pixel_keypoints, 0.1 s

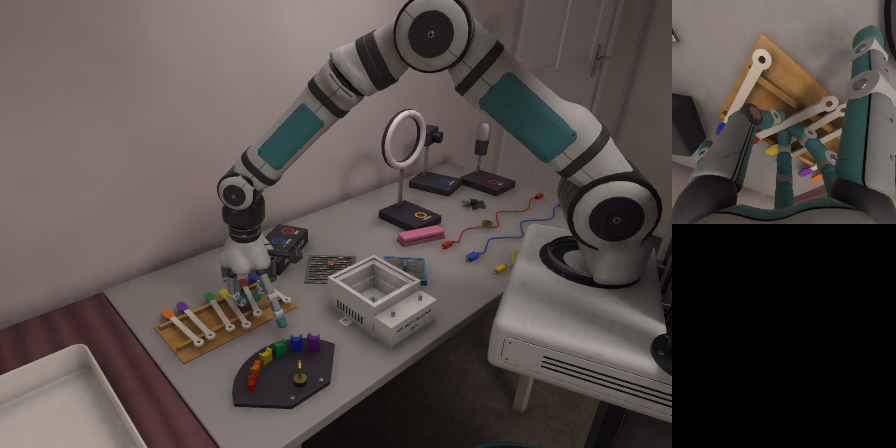R -175 149 977, -4 86 51, -91 19 -38, 8, tips 0 -12 145, 102 -33 138, 7 10 145, -6 10 145, -102 -33 138. Base. Camera 611, 0 -89 -46

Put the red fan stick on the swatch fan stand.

R409516482417590481408594483t500513492i494502504m494490493r506489493l506502504
